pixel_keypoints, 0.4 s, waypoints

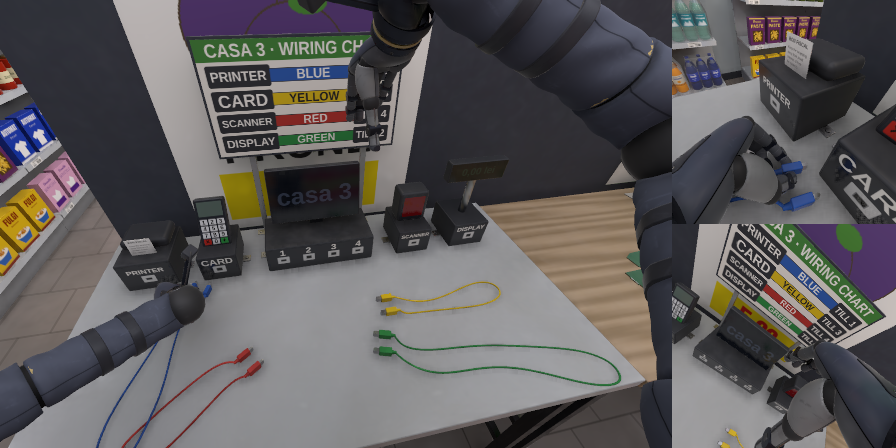R 42 -151 454, 0 77 64, -21 -62 75, 96, tips 15 -12 123, 21 106 124, 4 106 125, -13 107 122, -28 104 102. L -375 171 753, 7 18 98, 100 3 -8, 0, tips 15 -36 124, 16 -57 125, 6 -44 69, -9 -40 61, -21 -40 55. Base. Head -12 40. Camera 632, 0 -77 -64

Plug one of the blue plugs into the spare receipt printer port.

R531219499 L317583460353582467346582467t501493498i501508498m500500496r499499497l500499497
